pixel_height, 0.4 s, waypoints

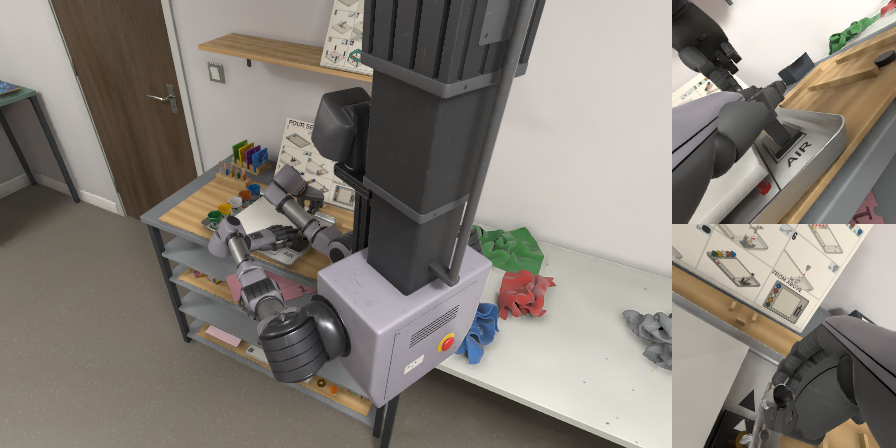R -80 899 1228, 0 100 -1, 63 1 78, 20, tips 14 27 124, 22 63 125, 5 62 126, -12 42 57, -28 39 52. L -184 992 1100, 35 90 27, -73 45 -52, 30, tips 56 -104 74, 30 -143 97, 5 -154 102, -20 -145 98, -44 -122 85. Base. Camera 1019, 1 61 79, 100 -2 0

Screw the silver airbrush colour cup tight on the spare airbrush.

R307211120500404500510t500497500i501505500m500508500r500498508l500498507 L276256017496500503485t500500500i500500500m500526521r500500499l500500500 B500500500
